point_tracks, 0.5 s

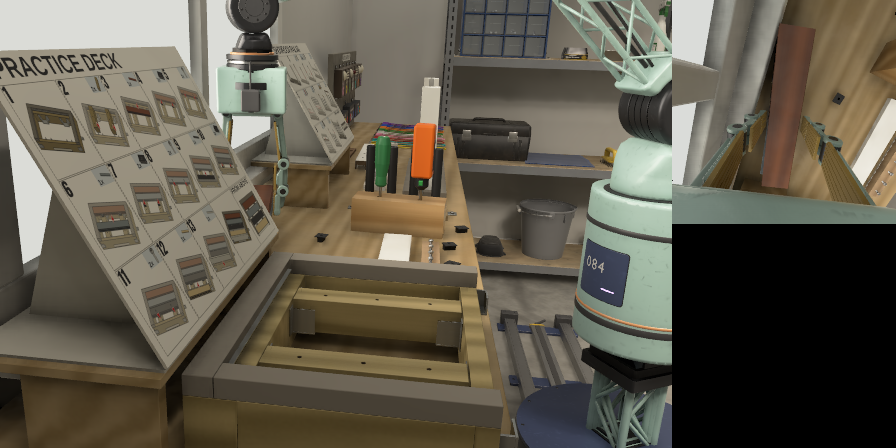R -150 -43 1182, -2 96 28, 100 1 5, 70. Base. Camera 388, 3 -96 -28
0: (252.5, 134.7, 1.148)
1: (229.0, 199.3, 1.180)
2: (277.8, 199.8, 1.185)
base: (0.000, 0.000, 0.000)

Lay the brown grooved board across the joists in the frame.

0: (252.7, 134.6, 1.149)
1: (240.0, 199.4, 1.181)
2: (266.9, 199.7, 1.184)
